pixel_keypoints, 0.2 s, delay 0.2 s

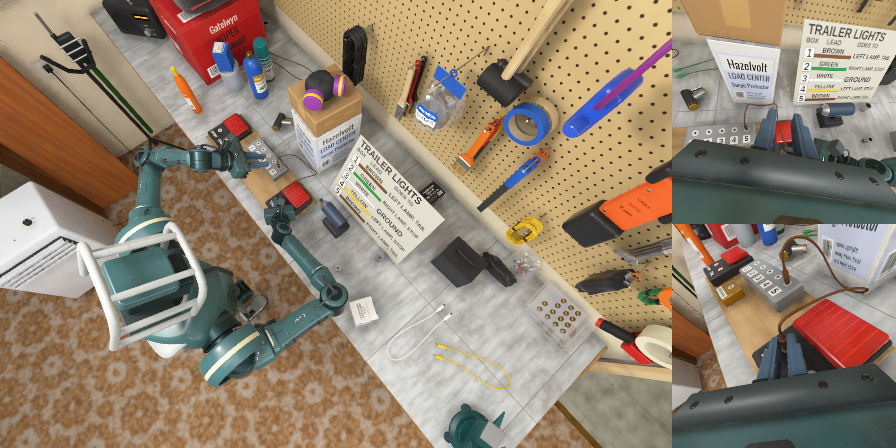R -228 -95 1300, -18 -63 76, 98 -18 9, 10. L -245 -213 1101, 73 -12 67, 40 87 -28, 22. Base. Camera 1274, 0 -32 -95

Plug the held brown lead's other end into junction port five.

R444490500436465499448462501 L393404500 B500500500
